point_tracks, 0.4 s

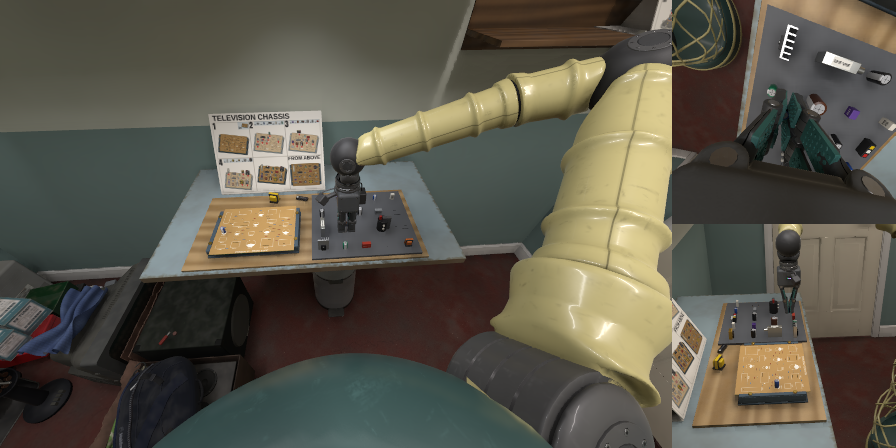R 31 4 733, 1 70 72, -7 -72 69, 6. Camera 628, 0 -70 -72
0: (346.3, 193.2, 0.646)
1: (345.8, 227.5, 0.724)
2: (344.9, 221.4, 0.742)

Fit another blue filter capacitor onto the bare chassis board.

0: (310.0, 192.2, 0.653)
1: (312.8, 225.6, 0.732)
2: (312.8, 220.8, 0.746)
